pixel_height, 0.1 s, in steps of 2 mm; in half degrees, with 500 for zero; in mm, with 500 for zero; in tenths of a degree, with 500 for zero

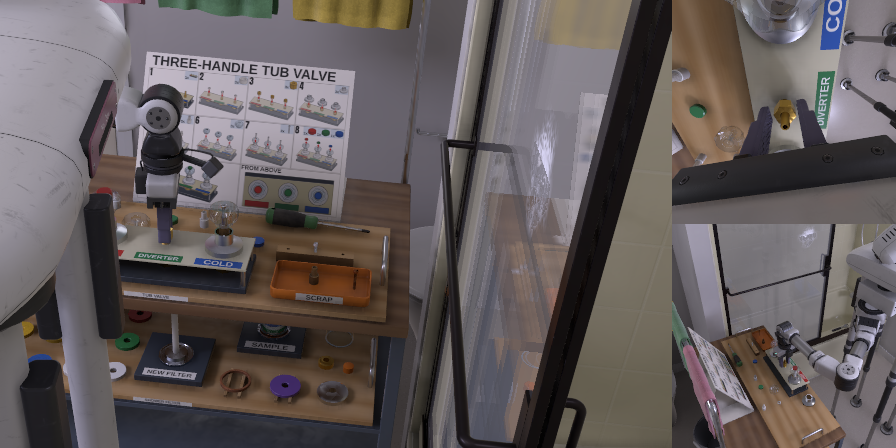R -242 767 1214, -1 100 0, 11 0 -99, 31. Base. Camera 1700, 3 52 85, 100 -7 0

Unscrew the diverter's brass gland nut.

R165229466500554500500 B500500500
